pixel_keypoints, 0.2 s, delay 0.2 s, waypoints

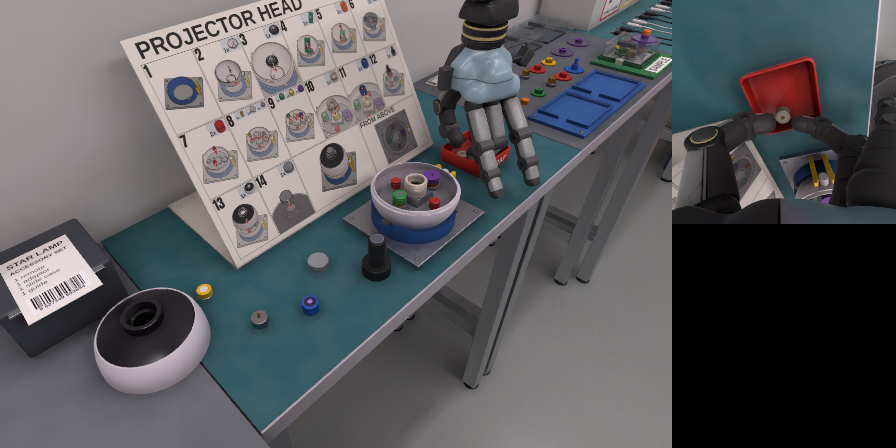R 213 -122 754, 4 75 66, 42 58 -70, 19, tips 0 -22 158, 30 120 161, 0 20 160, -30 115 166. Camera 439, -4 -75 -66

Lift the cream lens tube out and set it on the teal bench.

R639280494618375497636395492t500495500i500504496m500505500r500508494
